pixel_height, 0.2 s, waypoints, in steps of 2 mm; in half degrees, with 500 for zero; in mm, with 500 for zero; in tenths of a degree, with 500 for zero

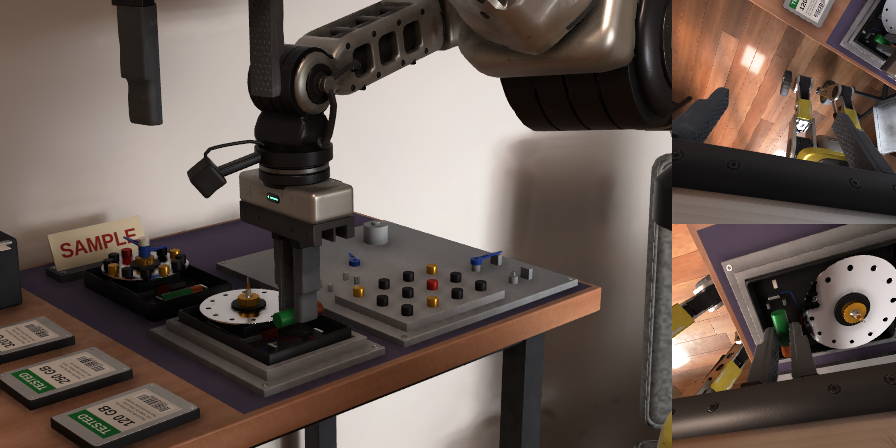R -38 362 959, 1 100 0, -64 1 77, 13. L -85 124 732, 0 100 0, 57 0 82, 110. Base. Camera 1266, 0 28 96, 100 1 0

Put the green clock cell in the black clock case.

R293316447500500500497 L208091571 B500500500
